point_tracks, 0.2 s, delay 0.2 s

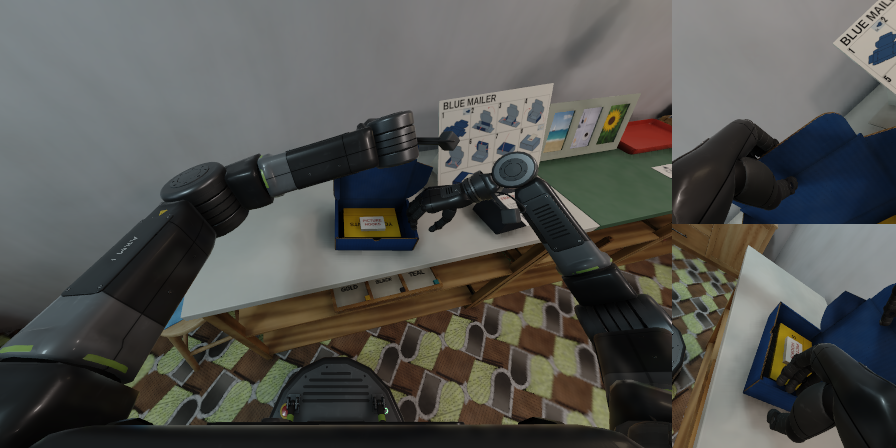R 232 6 591, -8 61 79, -98 -19 5, 30, tips 15 24 125, 21 70 125, 4 68 125, -13 70 121, -28 72 110. L 102 -171 559, 0 29 96, 0 96 -29, 2, tips 15 -35 124, 21 -52 125, 4 -52 125, -13 -52 122, -28 -56 109. Base. Head 0 48. Camera 1357, 0 -63 -78
0: (444.0, 193.0, 0.496)
1: (432.3, 227.2, 0.590)
2: (413.5, 223.6, 0.592)
3: (0.015, 0.024, 0.125)
4: (0.021, 0.070, 0.125)
5: (0.004, 0.068, 0.125)
6: (-0.013, 0.070, 0.121)
7: (-0.028, 0.072, 0.110)
10: (386.4, 119.3, 0.444)
11: (376.1, 158.4, 0.556)
12: (375.6, 150.9, 0.562)
13: (0.015, -0.035, 0.124)
14: (0.021, -0.052, 0.125)
15: (0.004, -0.052, 0.125)
16: (-0.013, -0.052, 0.122)
17: (-0.028, -0.056, 0.109)
base: (0.000, 0.000, 0.000)
head: (-0.002, 0.836)

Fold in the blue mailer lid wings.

0: (442.6, 194.9, 0.501)
1: (432.5, 228.9, 0.594)
2: (412.5, 225.3, 0.597)
5: (0.003, 0.074, 0.129)
10: (386.7, 126.0, 0.440)
11: (376.0, 159.5, 0.555)
12: (375.8, 152.0, 0.559)
13: (0.017, -0.056, 0.116)
14: (0.020, -0.043, 0.121)
15: (0.004, -0.049, 0.122)
16: (-0.012, -0.049, 0.120)
17: (-0.027, -0.054, 0.108)
head: (-0.001, 0.837)
